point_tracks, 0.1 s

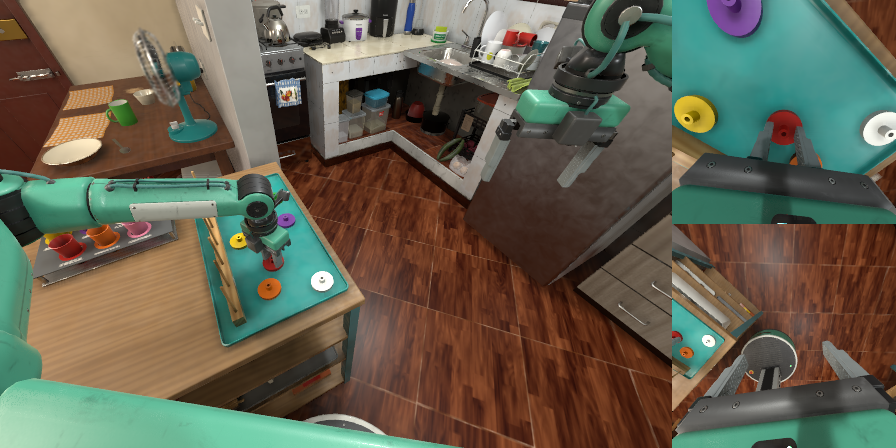R 306 -79 425, 0 69 72, 99 9 -9, 110. L -164 89 681, -1 69 72, 82 42 -39, 31. Base. Camera 579, 0 -69 -72
0: (574.6, 96.5, 0.339)
1: (483.6, 170.9, 0.431)
2: (569.2, 177.1, 0.419)
10: (262.5, 225.6, 0.594)
11: (278.6, 262.2, 0.671)
12: (264.1, 252.9, 0.691)
base: (0.000, 0.000, 0.000)

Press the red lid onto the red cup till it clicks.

0: (574.2, 96.6, 0.339)
1: (483.5, 171.0, 0.432)
2: (569.0, 177.1, 0.420)
10: (262.8, 226.2, 0.595)
11: (274.3, 259.8, 0.678)
12: (268.6, 256.1, 0.686)
